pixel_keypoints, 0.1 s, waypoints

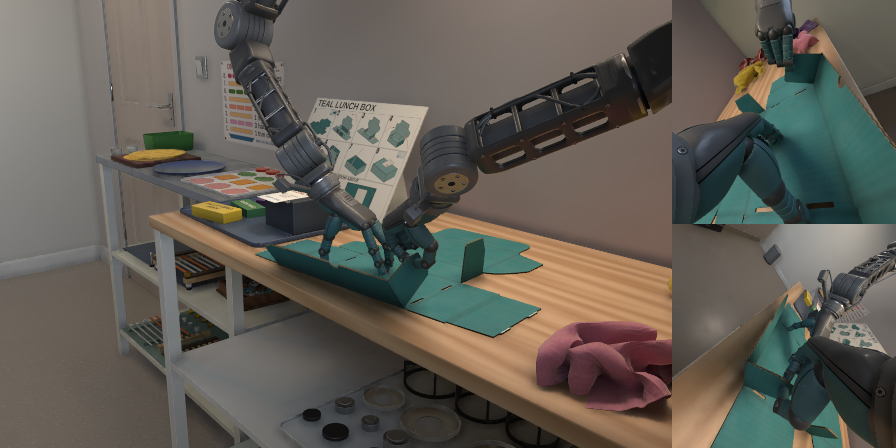R 127 67 983, 29 83 47, -63 -20 75, 0, tips 19 37 107, 19 51 108, 7 45 63, -10 43 56. L 32 73 1150, 4 95 30, -91 -9 42, 96, tips 17 11 122, 21 -106 124, 4 -107 125, -13 -107 122. Base. Camera 1250, 0 -96 -27

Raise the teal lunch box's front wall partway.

R561463500585563497573557500t500496500i500504500m500500501r500500500 L514478506487563507544577507t504497501i500500500m503500502 B500500501
